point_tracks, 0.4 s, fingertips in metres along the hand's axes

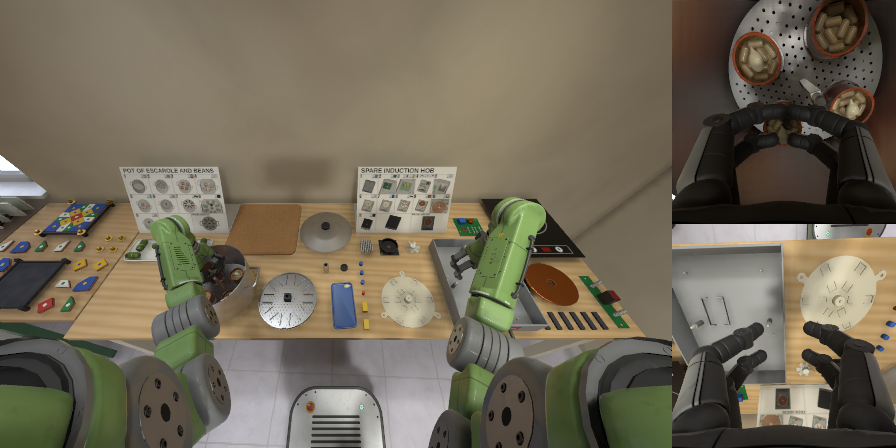R 412 147 700, 0 65 76, -100 0 0, 43, tips 18 -30 146, 18 30 146, -18 30 146, -18 -30 146. L -449 182 831, 9 65 76, -36 73 -58, 0, tips 18 8 130, 18 -5 130, -18 -13 131, -18 12 131. Base. Head 0 49. Camera 830, 0 -65 -76
0: (486.6, 248.5, 0.609)
1: (476.9, 270.1, 0.700)
2: (456.7, 270.1, 0.700)
3 thumb: (0.018, -0.030, 0.146)
4 index: (0.018, 0.030, 0.146)
5 middle: (-0.018, 0.030, 0.146)
6 ring: (-0.018, -0.030, 0.146)
10: (195.7, 254.7, 0.740)
11: (212.0, 274.5, 0.825)
12: (215.7, 269.9, 0.836)
13 thumb: (0.018, 0.008, 0.130)
14 index: (0.018, -0.005, 0.130)
15 middle: (-0.018, -0.013, 0.131)
16 ring: (-0.018, 0.012, 0.131)
base: (0.000, 0.000, 0.000)
head: (0.001, 0.861)

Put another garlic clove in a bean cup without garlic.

0: (486.5, 248.5, 0.609)
1: (477.0, 270.1, 0.700)
2: (456.6, 270.1, 0.700)
10: (198.4, 256.9, 0.755)
11: (214.2, 276.1, 0.840)
12: (217.7, 271.6, 0.851)
13 thumb: (0.018, 0.007, 0.129)
14 index: (0.018, -0.002, 0.129)
15 middle: (-0.018, -0.009, 0.129)
16 ring: (-0.018, 0.008, 0.130)
head: (-0.002, 0.861)
